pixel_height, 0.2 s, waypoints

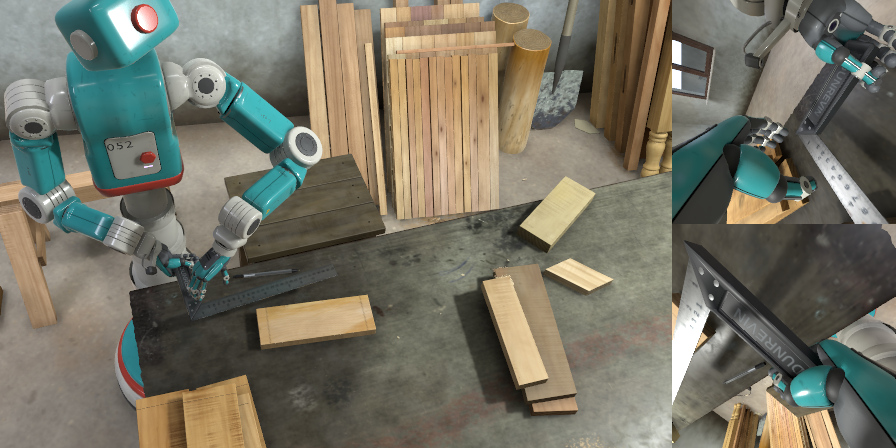R -220 1138 802, 97 20 14, -20 98 -2, 0, tips 10 33 78, 14 34 83, 3 25 77, -7 25 78, -18 30 72. L -178 1090 724, 12 98 -18, 89 -2 46, 47, tips 10 -3 82, 14 -59 83, 3 -59 83, -8 -60 80, -18 -61 71. Camera 1213, 4 78 63, 100 -5 0

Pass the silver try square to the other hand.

R200269079500496499500t507528476i496470477m500498498r501499500l500500500 L205286124502508503500t500500500i500499501m500500500r500500500l500500500
